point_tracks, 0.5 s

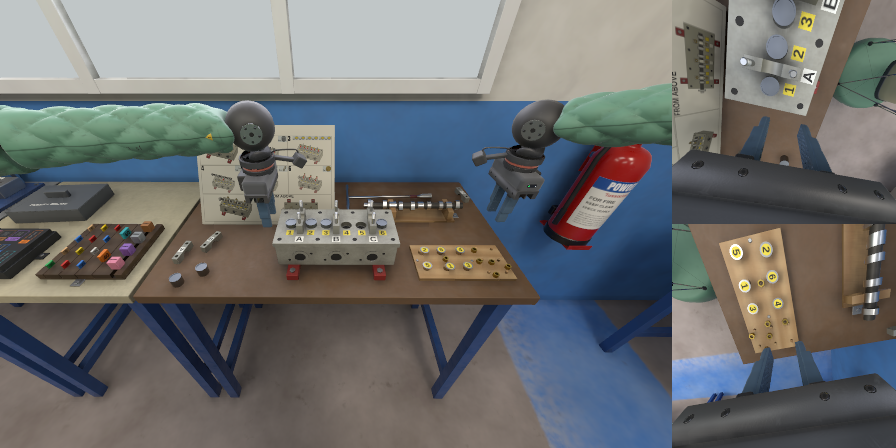R 392 -30 633, 0 77 64, -3 -64 77, 32. L -158 -20 616, 0 77 64, 0 64 -77, 40. Base. Head 0 39. Camera 532, 0 -77 -64
0: (518.0, 165.8, 0.556)
1: (501.6, 217.3, 0.613)
2: (490.8, 204.5, 0.653)
10: (258.5, 168.7, 0.539)
11: (265.5, 222.6, 0.593)
12: (270.6, 207.1, 0.639)
base: (0.000, 0.000, 0.000)
head: (0.000, 0.682)

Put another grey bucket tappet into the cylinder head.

0: (518.1, 165.7, 0.556)
1: (501.7, 217.3, 0.612)
2: (490.9, 204.5, 0.652)
10: (206.6, 193.5, 0.547)
11: (218.0, 244.5, 0.600)
12: (226.5, 227.7, 0.646)
